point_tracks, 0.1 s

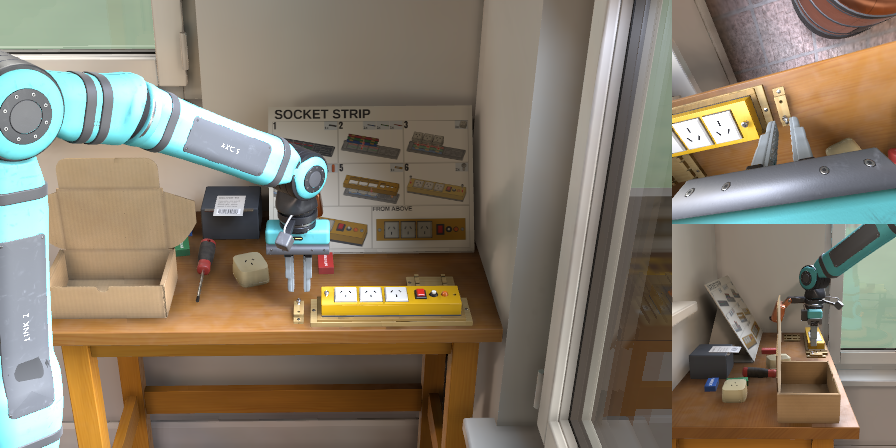R -67 108 1632, 0 88 47, -100 0 0, 18. Base. Camera 918, 0 -88 -47
0: (296.8, 224.1, 1.576)
1: (308.4, 282.6, 1.633)
2: (287.7, 282.6, 1.632)
base: (0.000, 0.000, 0.000)

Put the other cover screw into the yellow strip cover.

0: (296.8, 224.5, 1.578)
1: (308.2, 282.9, 1.634)
2: (287.5, 283.0, 1.633)
